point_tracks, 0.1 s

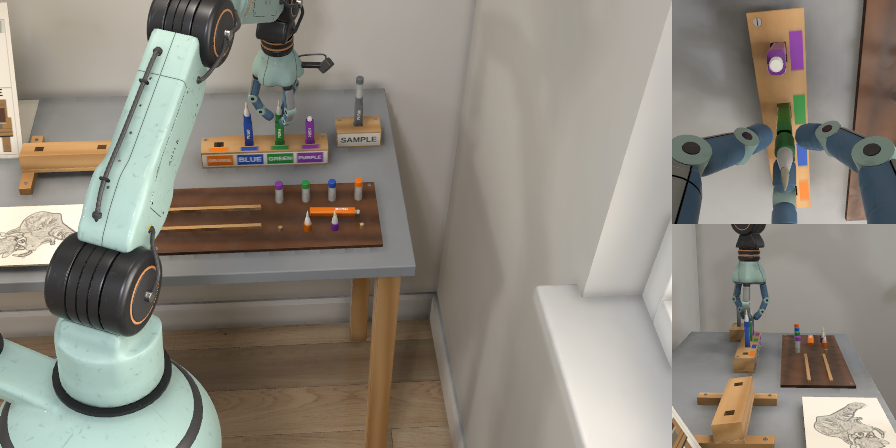R -109 -213 1787, -2 71 70, -52 59 -62, 20, tips 0 -18 146, 16 9 147, -16 9 146. Base. Camera 2015, 1 -71 -70
0: (276.8, 60.6, 1.702)
1: (284.0, 107.2, 1.799)
2: (272.4, 118.1, 1.774)
3: (0.000, -0.018, 0.146)
4: (0.016, 0.009, 0.147)
5: (-0.016, 0.009, 0.146)
base: (0.000, 0.000, 0.000)

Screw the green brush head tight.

0: (276.7, 60.6, 1.703)
1: (283.8, 107.4, 1.799)
2: (272.4, 118.0, 1.775)
3: (0.000, -0.016, 0.146)
4: (0.014, 0.008, 0.147)
5: (-0.014, 0.008, 0.146)
